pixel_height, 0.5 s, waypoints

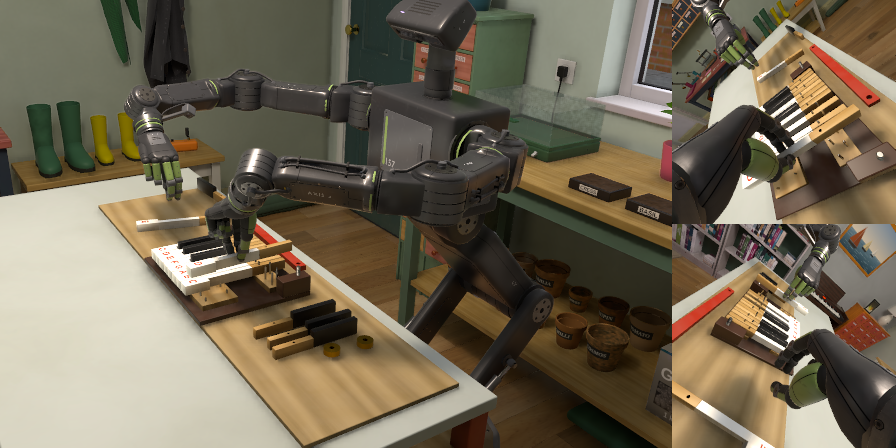R -344 557 1436, 11 98 -18, 45 -21 -87, 19, tips 15 30 124, 24 64 126, 7 63 125, -10 40 66, -22 39 60. L -163 569 1175, -2 100 3, 55 3 -83, 7, tips 15 -35 124, 23 -58 125, 6 -57 125, -10 -43 56, -22 -42 51. Base. Camera 675, 1 40 92, 100 -4 0

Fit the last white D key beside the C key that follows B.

R170192118500500500499t500501500m500500500r500500500l501500500 L236258090499505501493t501488496i499506498m500507497r500500500l500500500 B500500500
